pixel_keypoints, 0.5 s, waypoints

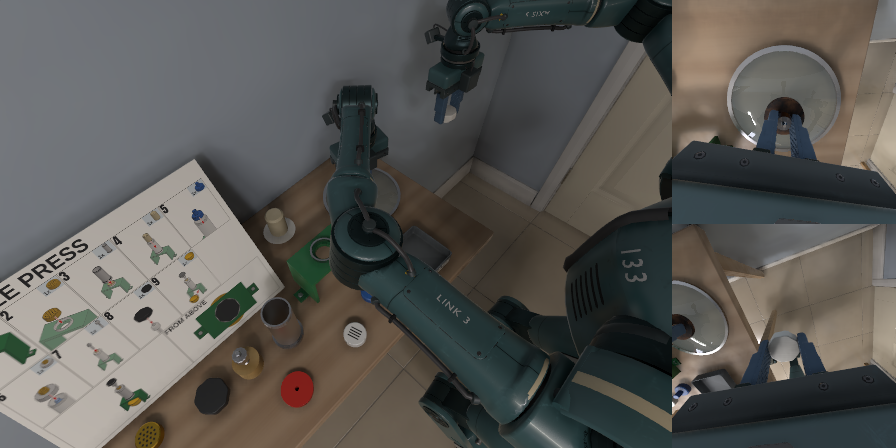R 241 -243 789, 8 57 82, 77 -56 31, 37. L 54 -94 808, 8 56 83, 88 -43 20, 18. Base. Camera 1446, -8 -57 -82

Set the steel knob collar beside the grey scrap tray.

R619255500606335507613329493 L528368450532428455525434458 B500500500
